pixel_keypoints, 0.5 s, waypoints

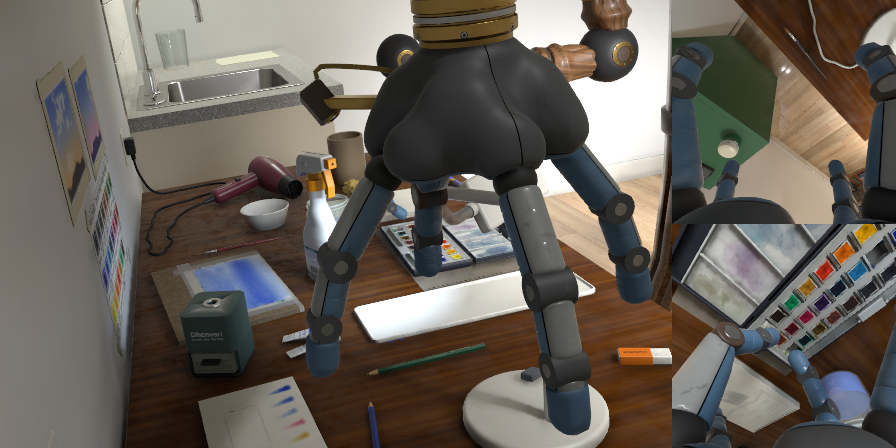R 145 -29 1421, 12 93 34, -98 17 -13, 22, tips 0 -21 179, 146 0 157, 0 21 178, -145 0 158. L 98 60 498, 13 93 34, -22 -31 93, 195, tips 0 110 179, 110 0 179, 0 -110 179, -110 0 179. Base. Camera 526, -12 -93 -34

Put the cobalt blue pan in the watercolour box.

R641404378659504379631508385t500500500i500500500m500500501r499500499 L634373500 B500500500
